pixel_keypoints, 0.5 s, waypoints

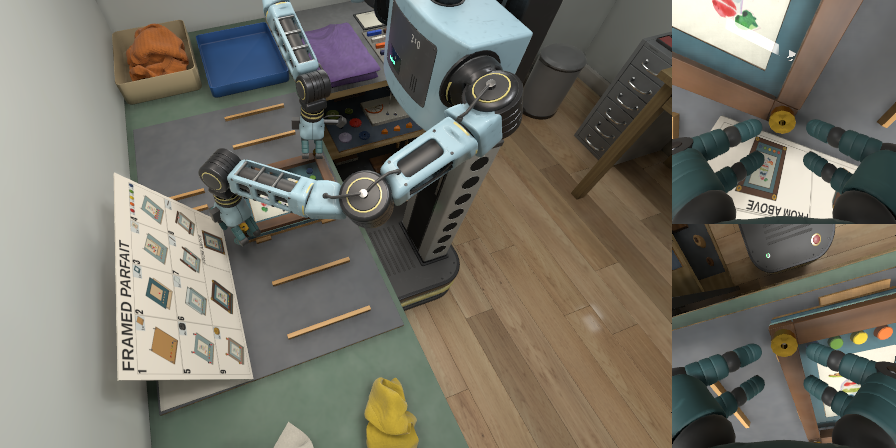R -73 -207 1075, -9 55 83, 9 83 -55, 38, tips 19 -27 112, 19 27 112, -19 27 112, -19 -27 112. L -244 22 929, -6 59 80, 69 61 -39, 38, tips 19 27 112, 19 -27 112, -19 -27 112, -19 27 112. Base. Camera 1636, -1 -54 -84

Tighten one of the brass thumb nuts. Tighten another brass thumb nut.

R475347506473387501474402512t500512498i500489498m500489498r500510497 L394468507406520511397506503t500489497i500510497m500510497r500489498 B500500500
